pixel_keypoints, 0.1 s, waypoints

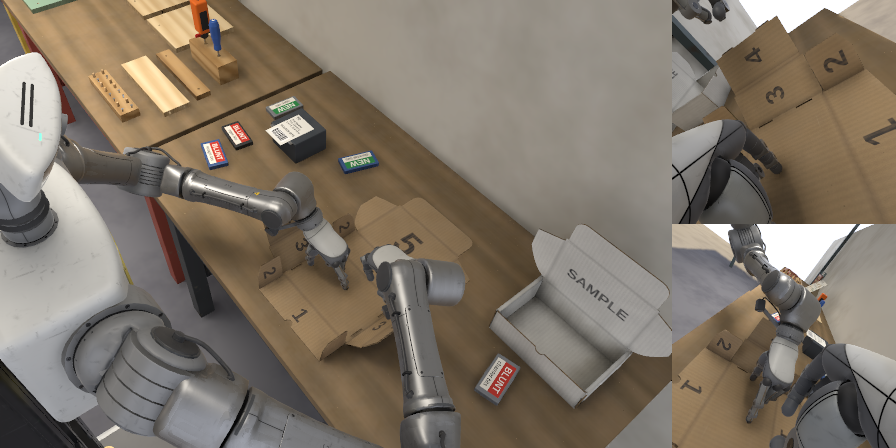R 82 127 1196, -10 51 85, -50 -77 40, 11, tips 17 32 122, 18 70 124, 7 47 80, -11 43 72. L -20 122 1402, -1 64 77, -81 -46 37, 65, tips 9 5 133, 16 -103 136, 7 -48 71, -11 -45 63. Base. Camera 1176, 3 -64 -77

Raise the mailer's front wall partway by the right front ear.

R519582492528618499521604497t500500500i500500500m500500501r500500501 L498538488484572488510596489t500498501i501497500m500501507r500502507 B500500500
